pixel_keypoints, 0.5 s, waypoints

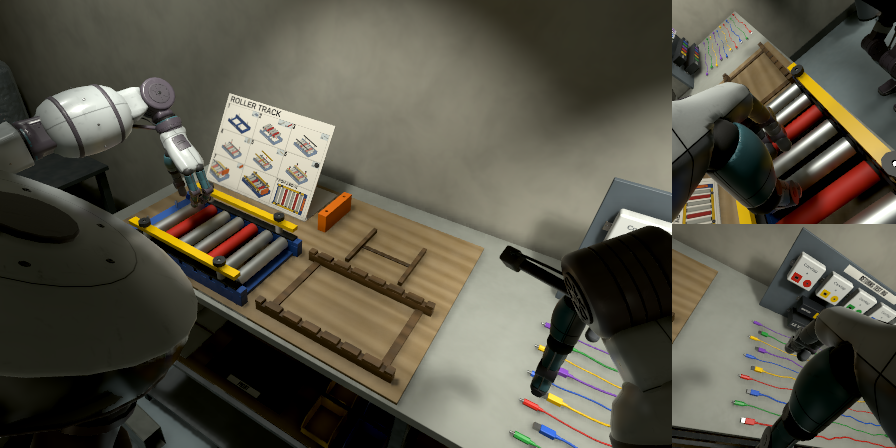R 314 177 595, -6 81 59, 72 -38 59, 119, tips 21 -14 152, 30 130 154, 6 130 155. L -384 -76 1135, -6 78 62, -77 -43 47, 40, tips 21 -27 153, 30 -88 155, 6 -88 154. Base. Camera 795, 6 -81 -59

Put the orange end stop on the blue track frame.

R761597499704734499744651499t500500500 L425389561419435563437449566t500500500i500500500m500500500 B500500500
